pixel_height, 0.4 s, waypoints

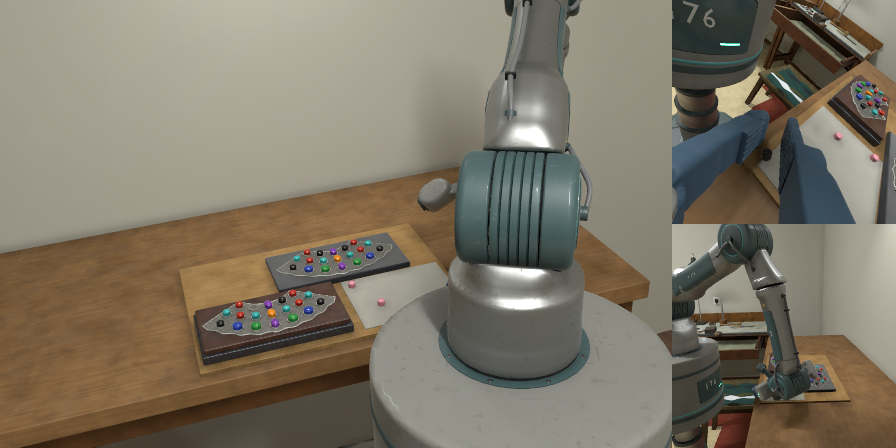R 144 703 1080, -64 49 -60, -74 -17 65, 18. Base. Camera 755, -4 47 88, 100 8 0

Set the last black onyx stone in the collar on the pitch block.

R456297028500499499500 B500500500
